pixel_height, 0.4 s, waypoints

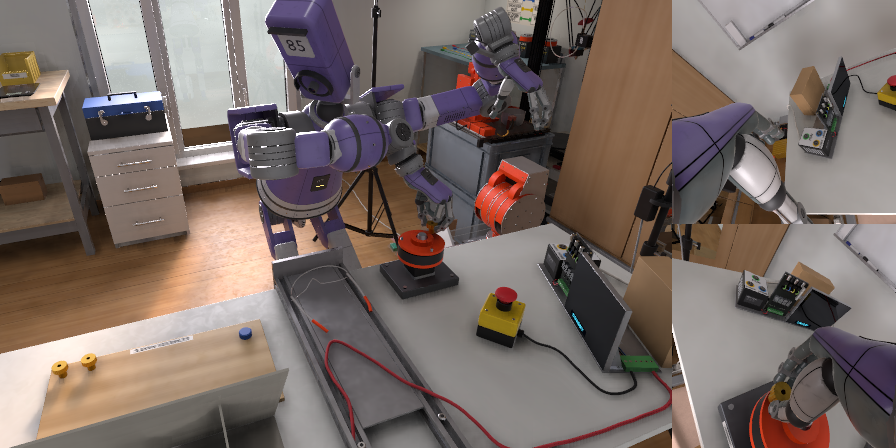R 219 553 957, 0 100 0, 85 0 -52, 19, tips 15 30 124, 24 64 125, 6 64 125, -10 40 60. L 426 353 1104, 0 100 0, -69 0 72, 96, tips 15 12 123, 21 -106 124, 4 -106 125, -13 -107 122. Base. Camera 688, -1 50 87, 100 1 0

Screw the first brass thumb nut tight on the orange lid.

R431222135499607500485t500508498i500496499m500497499r500501497 L515118335 B500500500
